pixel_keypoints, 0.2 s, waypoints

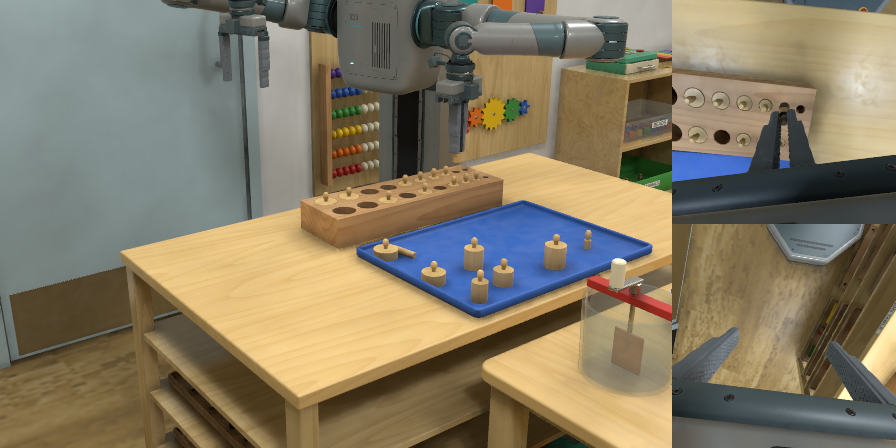R -236 -377 2179, 1 93 36, 76 22 -62, 128. L 291 -184 2010, 1 93 36, 67 -27 69, 10. Base. Camera 1432, -1 -94 -35

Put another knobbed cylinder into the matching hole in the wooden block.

R407214500390279500429289500 L620322503620394501616397505 B500500500
